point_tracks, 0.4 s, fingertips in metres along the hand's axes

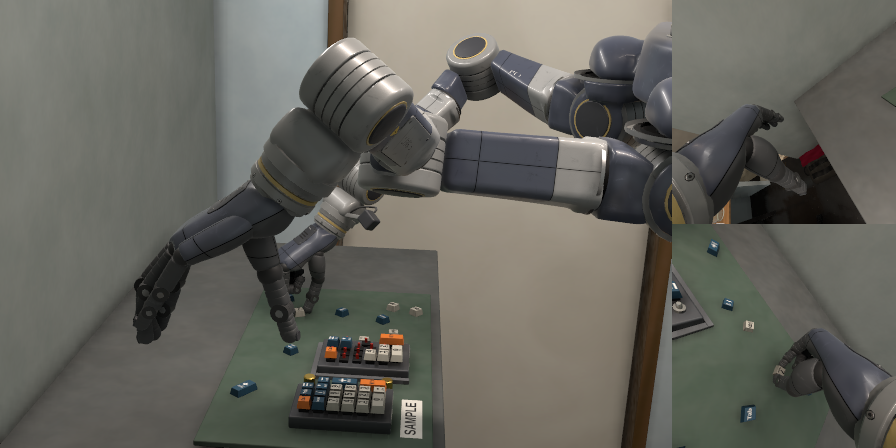R -61 138 1512, -2 96 30, -94 8 -33, 4, tips 15 34 125, 15 61 126, 6 44 74, -10 40 66, -21 39 60. L -99 88 786, -2 95 30, 99 5 -11, 96, tips 15 12 123, 21 -106 124, 4 -106 125, -13 -107 122, -28 -104 102. Base. Camera 607, 2 -95 -30
0: (299.0, 237.2, 1.476)
1: (305.3, 304.6, 1.516)
2: (291.7, 306.3, 1.508)
3 thumb: (0.015, 0.034, 0.125)
4 index: (0.015, 0.061, 0.126)
5 middle: (0.006, 0.044, 0.074)
6 ring: (-0.010, 0.040, 0.066)
7 little: (-0.021, 0.039, 0.060)
10: (218.5, 190.8, 0.750)
11: (287.3, 328.3, 0.780)
12: (156.7, 319.8, 0.792)
13 thumb: (0.015, 0.012, 0.123)
14 index: (0.021, -0.106, 0.124)
15 middle: (0.004, -0.106, 0.125)
16 ring: (-0.013, -0.107, 0.122)
17 little: (-0.028, -0.104, 0.102)
base: (0.000, 0.000, 0.000)

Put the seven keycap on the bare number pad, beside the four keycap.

0: (299.8, 230.4, 1.468)
1: (305.0, 298.5, 1.507)
2: (293.7, 299.9, 1.500)
3 thumb: (0.015, 0.038, 0.124)
4 index: (0.015, 0.059, 0.125)
5 middle: (0.006, 0.044, 0.072)
6 ring: (-0.010, 0.040, 0.064)
7 little: (-0.021, 0.039, 0.058)
10: (218.2, 190.9, 0.751)
11: (287.0, 328.4, 0.780)
12: (156.4, 319.9, 0.792)
